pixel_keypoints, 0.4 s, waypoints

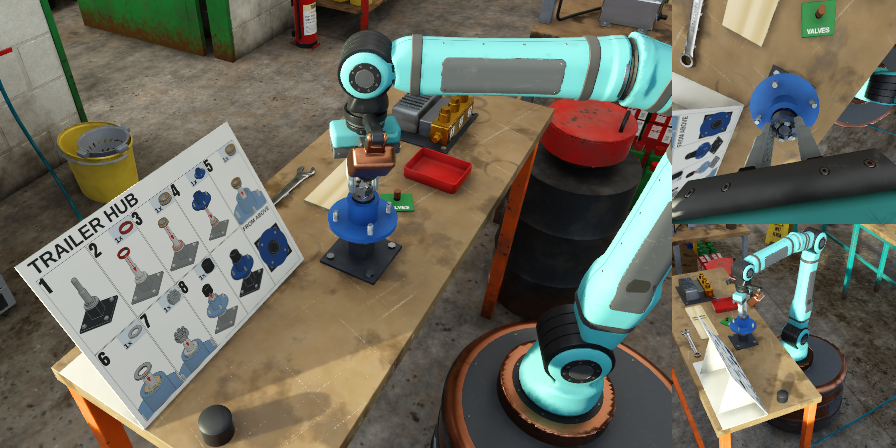R 48 -72 1014, 0 76 65, 99 -10 11, 29. Base. Camera 1644, -1 -76 -65

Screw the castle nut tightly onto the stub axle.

R528354502520441504531439500 B500500500
